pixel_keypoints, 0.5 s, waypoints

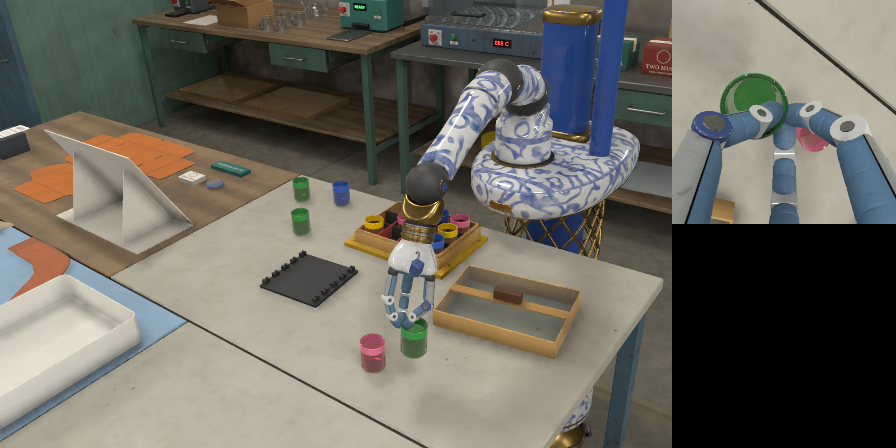R 120 175 1230, -16 98 12, -83 -20 52, 0, tips 0 -9 146, 5 5 146, -6 4 145. Base. Camera 887, -8 -88 -47

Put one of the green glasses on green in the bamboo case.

R572484569576577566566576561t500513493i485489490m511491492 B500500500
